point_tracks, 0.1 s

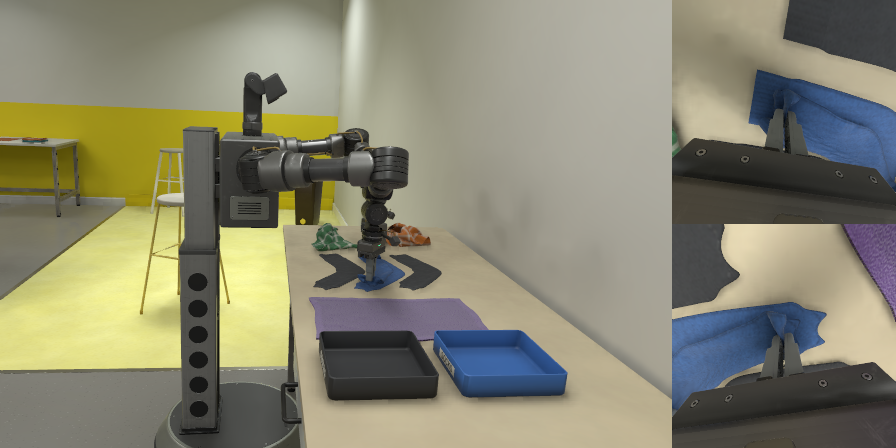R 108 166 1723, -5 97 22, -46 17 -87, 4. L 132 105 1994, -4 97 22, 44 21 -87, 5. Base. Camera 1385, 5 -97 -22
0: (371.6, 238.8, 1.697)
1: (370.9, 274.6, 1.734)
2: (367.7, 276.5, 1.713)
10: (373.2, 219.7, 1.968)
11: (372.9, 252.7, 1.983)
12: (369.6, 250.9, 2.005)
base: (0.000, 0.000, 0.000)

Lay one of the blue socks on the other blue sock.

0: (372.3, 241.4, 1.698)
1: (371.7, 277.1, 1.735)
2: (368.3, 279.3, 1.712)
10: (373.9, 222.1, 1.971)
11: (373.7, 255.0, 1.986)
12: (370.1, 253.1, 2.009)
